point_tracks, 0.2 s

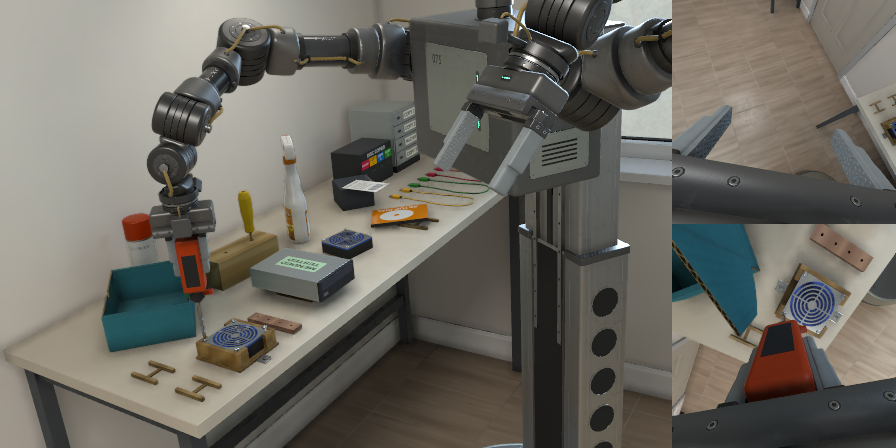R -268 80 1404, 9 92 38, 99 -12 6, 42. L 155 -61 861, -51 86 5, -37 -27 89, 110. Base. Camera 1520, -10 -93 -35
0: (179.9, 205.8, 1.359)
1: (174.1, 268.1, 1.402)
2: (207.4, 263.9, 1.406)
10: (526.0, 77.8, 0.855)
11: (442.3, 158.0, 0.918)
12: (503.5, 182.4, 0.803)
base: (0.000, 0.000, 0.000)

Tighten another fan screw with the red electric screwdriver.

0: (180.8, 207.7, 1.361)
1: (177.5, 269.4, 1.405)
2: (205.3, 266.2, 1.407)
10: (525.5, 77.8, 0.855)
11: (441.8, 158.0, 0.919)
12: (503.0, 182.3, 0.804)
